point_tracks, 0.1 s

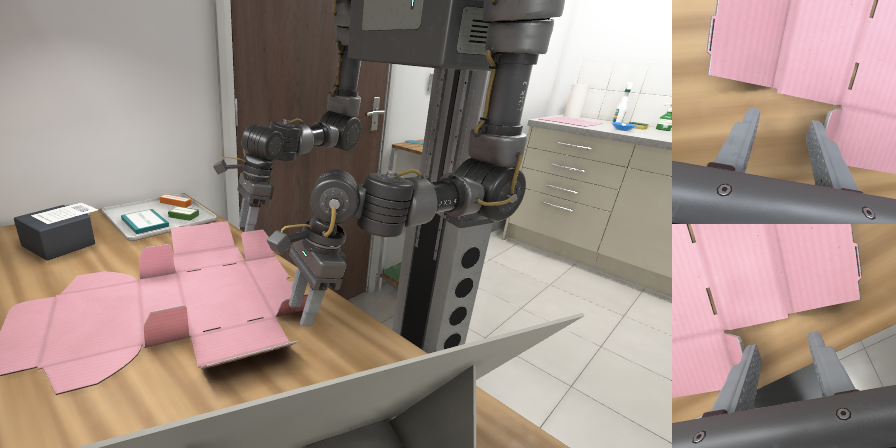R -220 5 984, -24 93 27, -45 -35 82, 44. L -58 145 684, -28 91 32, -43 -41 80, 45. Base. Camera 468, 6 -92 -40
0: (254.7, 177.9, 0.952)
1: (249.0, 229.7, 0.957)
2: (242.1, 220.4, 1.010)
10: (319.3, 245.6, 0.645)
11: (294.2, 297.5, 0.710)
12: (307.9, 319.6, 0.658)
base: (0.000, 0.000, 0.000)

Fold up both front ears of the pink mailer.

0: (258.7, 179.5, 0.915)
1: (253.0, 233.4, 0.920)
2: (245.5, 223.5, 0.974)
10: (309.1, 231.5, 0.673)
11: (286.1, 282.3, 0.739)
12: (298.5, 302.7, 0.686)
